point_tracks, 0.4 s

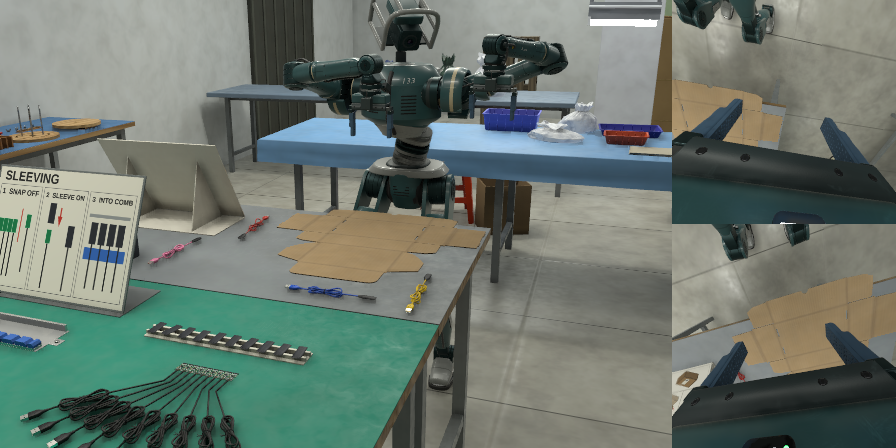R 109 -283 2090, 2 95 31, 91 11 -40, 110. L 475 -331 2044, 2 95 31, 91 11 -40, 110. Base. Camera 1436, -2 -95 -31
0: (369.9, 93.1, 2.053)
1: (350.8, 130.9, 2.115)
2: (389.8, 133.2, 2.064)
10: (492.9, 74.3, 2.008)
11: (512.5, 115.4, 2.019)
12: (469.7, 113.5, 2.070)
base: (0.000, 0.000, 0.000)

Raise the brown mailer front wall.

0: (369.8, 93.1, 2.053)
1: (350.8, 131.0, 2.115)
2: (389.7, 133.3, 2.064)
10: (492.8, 74.3, 2.008)
11: (512.4, 115.4, 2.019)
12: (469.6, 113.5, 2.070)
base: (0.014, 0.054, 0.023)
